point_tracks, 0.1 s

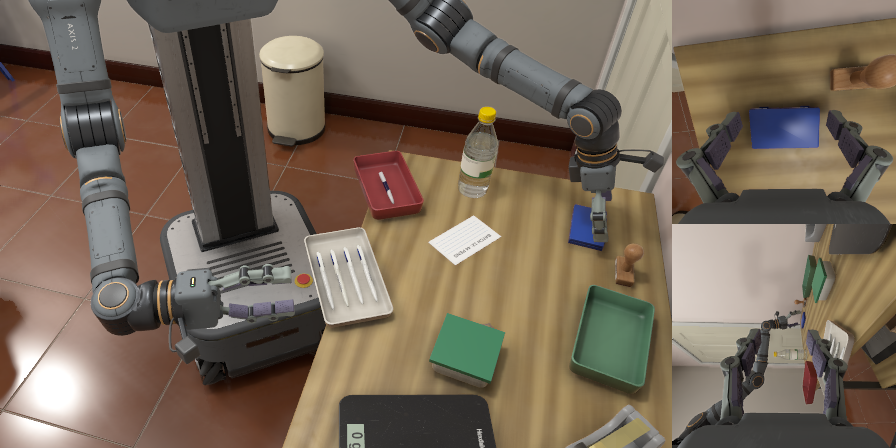R -78 99 861, 99 -8 7, 1 71 70, 62. L 499 -8 1116, 33 75 57, -36 66 -66, 106. Camera 1435, -1 -71 -70
0: (196.7, 298.9, 0.853)
1: (278.8, 272.9, 0.832)
2: (282.9, 308.9, 0.890)
10: (597.7, 166.8, 1.047)
11: (600.1, 241.6, 1.074)
12: (604.6, 197.5, 1.157)

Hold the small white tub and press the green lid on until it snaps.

0: (196.7, 299.0, 0.853)
1: (278.7, 273.0, 0.832)
2: (282.8, 309.0, 0.890)
10: (596.3, 169.6, 1.050)
11: (598.8, 244.1, 1.077)
12: (603.3, 199.9, 1.161)
